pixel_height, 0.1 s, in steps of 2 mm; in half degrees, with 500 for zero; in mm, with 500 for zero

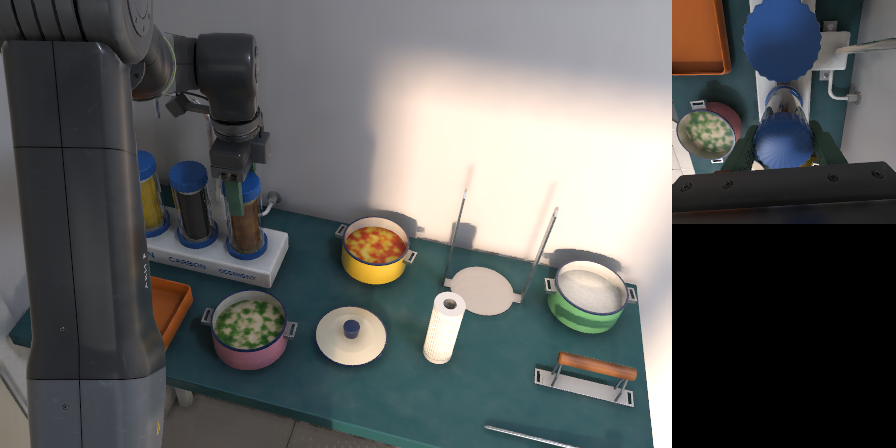R -120 645 711, 0 100 0, 18 0 98, 58. Camera 1602, 3 70 71, 100 -4 0

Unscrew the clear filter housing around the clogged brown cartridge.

R242192478500440500490
